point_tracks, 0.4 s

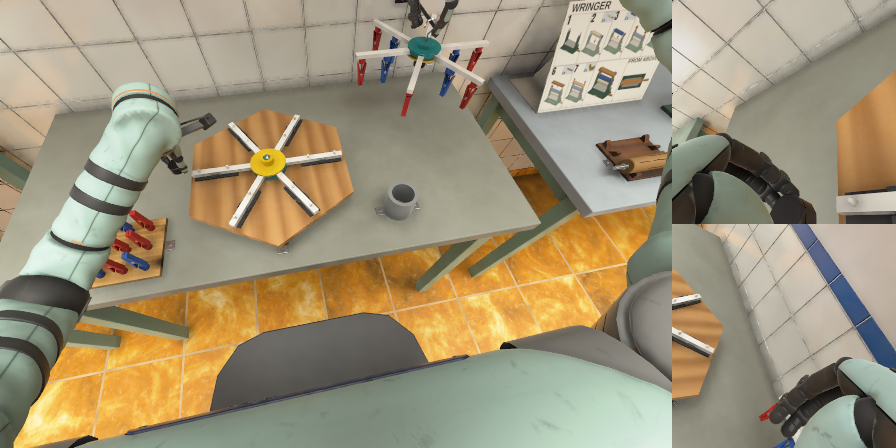R 153 -337 452, -2 48 88, -71 -62 32, 26, tips 13 20 105, 18 59 105, 3 59 105. L -331 -125 561, -2 48 88, 76 57 -30, 23, tips 13 -22 104, 17 -57 105, 3 -59 105. Base. Camera 587, 2 -48 -88
0: (454.9, -81.6, 0.347)
1: (437.0, 28.6, 0.445)
2: (414.6, 18.2, 0.460)
3: (0.013, 0.020, 0.105)
4: (0.018, 0.059, 0.105)
5: (0.003, 0.059, 0.105)
10: (141.7, 115.6, 0.456)
11: (183.1, 168.5, 0.555)
12: (171.0, 158.1, 0.568)
13: (0.013, -0.022, 0.104)
14: (0.017, -0.057, 0.105)
15: (0.003, -0.059, 0.105)
base: (0.000, 0.000, 0.000)

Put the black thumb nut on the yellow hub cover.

0: (455.2, -81.7, 0.347)
1: (437.2, 28.5, 0.445)
2: (414.8, 18.1, 0.460)
10: (204.3, 103.1, 0.473)
11: (231.2, 155.2, 0.574)
12: (223.5, 148.1, 0.583)
13: (0.014, -0.032, 0.101)
14: (0.017, -0.052, 0.104)
15: (0.004, -0.054, 0.104)
